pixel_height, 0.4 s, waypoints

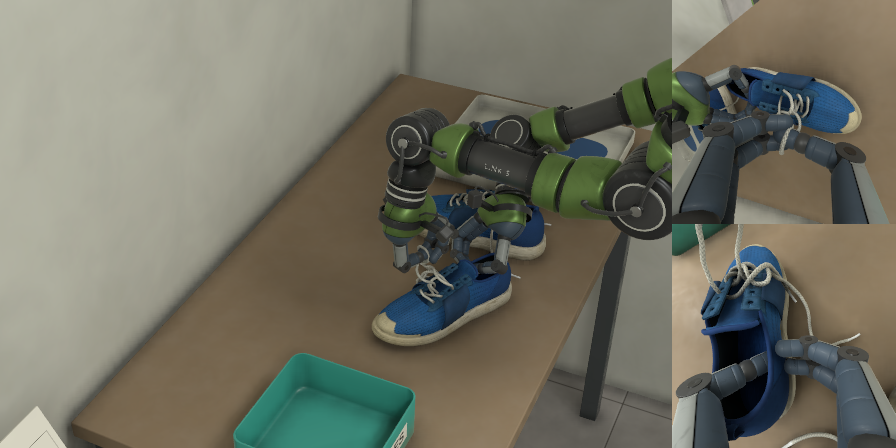R 200 1164 1464, -57 75 -33, -47 3 88, 1, tips 0 -14 127, 12 1 127, -12 6 129. L 135 1075 1383, 33 91 25, -70 42 -58, 0, tips 0 -2 127, 12 -1 130, -12 1 130. Base. Camera 1213, -1 59 81, 100 1 0

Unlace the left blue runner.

R464274040502499504499t500514491i500495497m500489493 L429258138500500500504t500520501i500486500m500484500 B500500500
